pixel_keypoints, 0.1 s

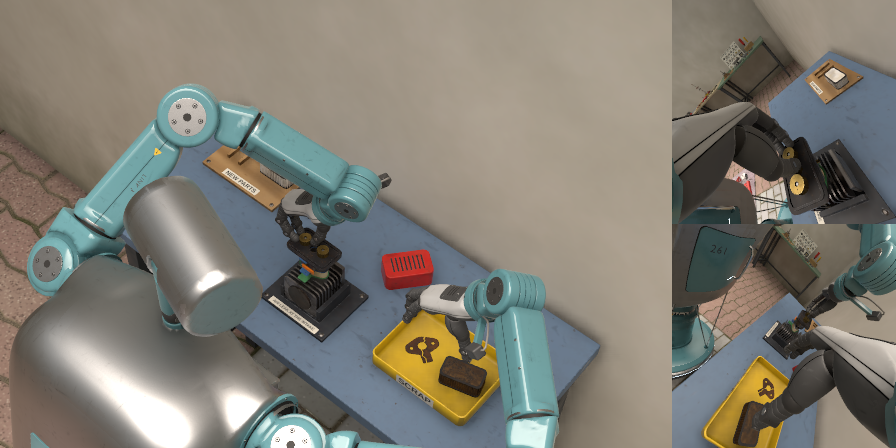R 162 176 1780, -2 62 78, -76 -52 40, 96, tips 15 -11 123, 21 104 124, 4 104 125. L -53 19 1926, -2 62 78, 84 44 -33, 18, tips 15 -28 124, 21 -61 125, 4 -60 125. Base. Camera 1680, 1 -63 -78

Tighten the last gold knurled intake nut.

R607599500t500500500i500500500m500500500 L468448501476523500463507501t500500500i500505500m500505500 B500500500
